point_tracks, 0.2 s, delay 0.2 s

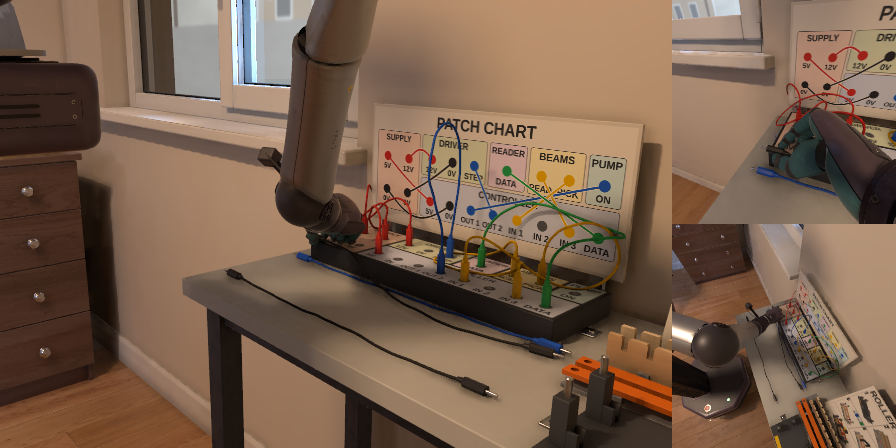R -26 21 1074, -27 55 79, 72 -42 55, 1, tips 17 35 125, 16 59 126, 7 44 71, -10 41 63, -21 39 57. Base. Camera 332, 1 -97 -25
0: (339.4, 193.8, 0.980)
1: (314.9, 238.2, 1.069)
2: (324.1, 232.9, 1.080)
3: (0.017, 0.035, 0.125)
4: (0.016, 0.059, 0.126)
5: (0.007, 0.044, 0.071)
6: (-0.010, 0.041, 0.063)
7: (-0.021, 0.039, 0.057)
base: (0.000, 0.000, 0.000)

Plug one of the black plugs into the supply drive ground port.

0: (334.0, 174.3, 0.969)
1: (317.5, 225.0, 1.057)
2: (325.7, 218.8, 1.068)
3: (0.017, 0.046, 0.121)
4: (0.018, 0.046, 0.121)
5: (0.007, 0.044, 0.068)
6: (-0.010, 0.040, 0.060)
7: (-0.021, 0.040, 0.055)
